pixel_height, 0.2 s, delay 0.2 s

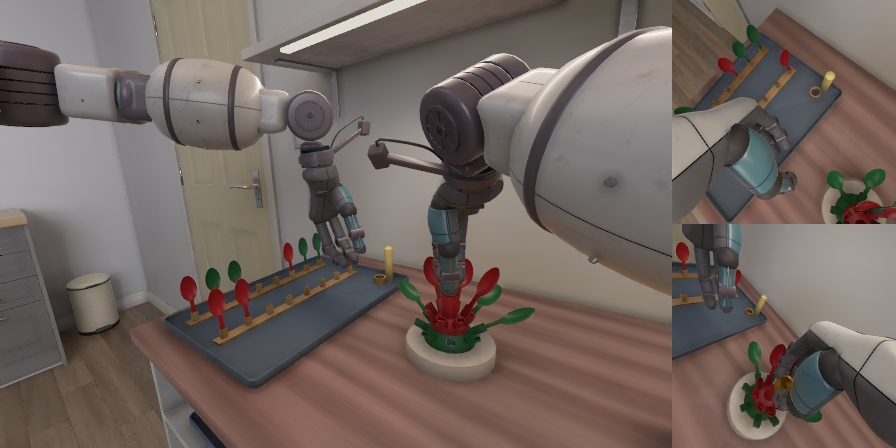R 156 195 453, 0 100 0, 32 0 95, 17, tips 21 39 153, 34 76 153, 9 76 153. L 18 188 583, 38 79 -49, 37 -61 -70, 37, tips 21 -30 153, 33 -86 154, 9 -87 155. Base. Camera 323, -2 23 97, 100 7 0

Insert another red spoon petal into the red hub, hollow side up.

R449274130500500500485t503524492i498489496m499490495 L288240164527481531501t500501500i500501500 B500500500
